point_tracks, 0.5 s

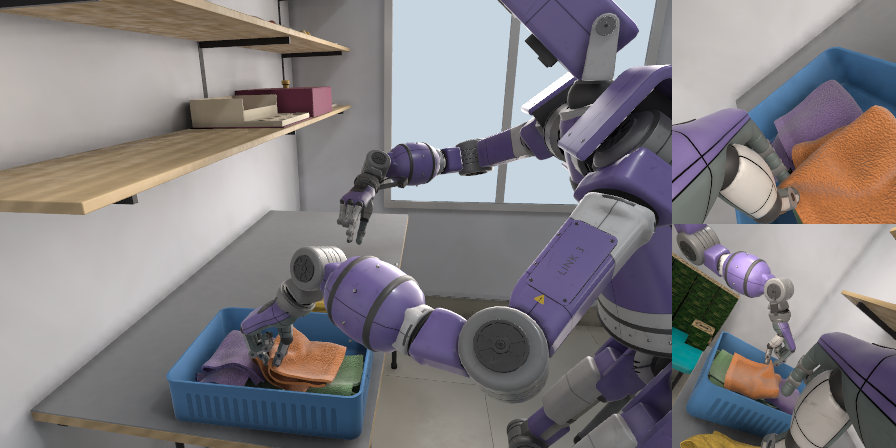R 45 33 1026, -15 99 -5, -41 -11 -90, 27, tips 15 18 124, 15 77 126, 7 43 75, -10 40 66. L -115 242 772, 4 95 32, 96 5 -27, 0, tips 17 -38 123, 16 -56 124, 7 -45 63, -10 -43 56. Base. Camera 569, -3 -95 -32
0: (361.4, 187.0, 1.032)
1: (357.5, 237.6, 1.047)
2: (350.1, 236.0, 1.004)
3: (0.015, 0.018, 0.124)
4: (0.015, 0.077, 0.126)
5: (0.007, 0.043, 0.075)
6: (-0.010, 0.040, 0.066)
10: (264.5, 298.8, 0.734)
11: (275.9, 359.6, 0.769)
12: (265.5, 358.1, 0.775)
13: (0.017, -0.038, 0.123)
14: (0.016, -0.056, 0.124)
15: (0.007, -0.045, 0.063)
16: (-0.010, -0.043, 0.056)
base: (0.000, 0.000, 0.000)

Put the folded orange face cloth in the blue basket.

0: (361.4, 186.9, 1.032)
1: (357.6, 237.5, 1.047)
2: (350.2, 235.8, 1.004)
3: (0.015, 0.017, 0.124)
10: (253.7, 292.6, 0.744)
11: (268.3, 353.6, 0.775)
12: (259.0, 351.7, 0.784)
13: (0.016, -0.048, 0.120)
14: (0.018, -0.046, 0.120)
15: (0.007, -0.044, 0.064)
16: (-0.010, -0.042, 0.056)
